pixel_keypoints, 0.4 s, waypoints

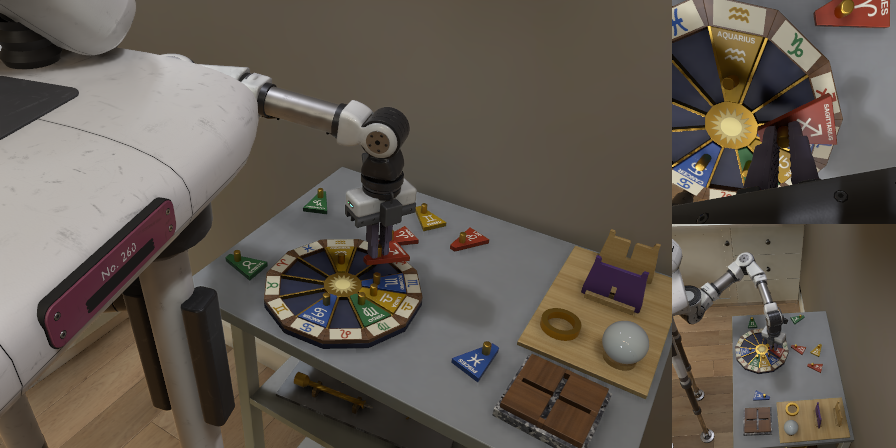R 74 43 1097, -1 82 57, 90 -24 36, 11. Base. Camera 1609, 1 -82 -57

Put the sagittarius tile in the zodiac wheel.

R538449503530539504540533502 B500500500
